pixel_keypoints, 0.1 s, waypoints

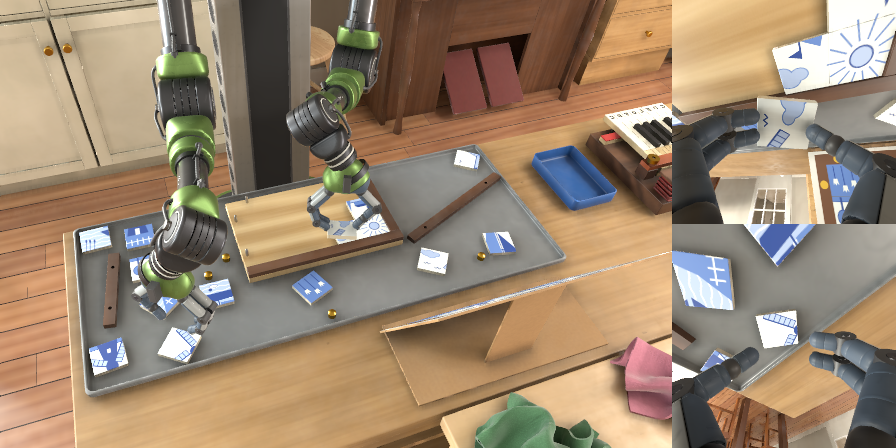R -276 173 1010, 0 76 65, 95 20 -23, 50, tips 0 -34 131, 12 33 132, -12 33 132. L 11 8 1162, -8 86 50, 100 6 5, 45, tips 0 30 129, 12 -32 131, -12 -32 131. Base. Camera 1704, 4 -68 -73

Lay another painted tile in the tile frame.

R328587491325643498358656502t500501499i500500500m500500501 L495434498501509506482492527t500490496i500509497m500508497 B500500500
